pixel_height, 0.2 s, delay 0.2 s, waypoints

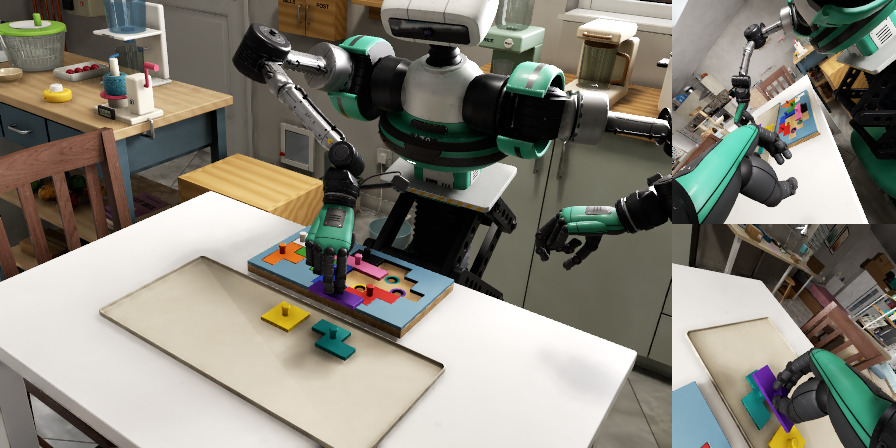R 20 625 983, -2 100 -6, -21 -7 -98, 6, tips 15 35 125, 24 55 125, 6 58 126, -10 40 63, -21 39 57. L 411 576 1011, -26 96 12, 89 29 -37, 26, tips 15 -26 124, 24 -67 125, 6 -67 126, -9 -40 66, -21 -39 59. Base. Camera 737, 1 46 89, 100 -3 0

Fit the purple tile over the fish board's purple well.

R374267106501502499494t500503499i500499500m500498499r500500500l500500500 L557256161500499499500t500499500i500500500r500500499l500500500 B500500500
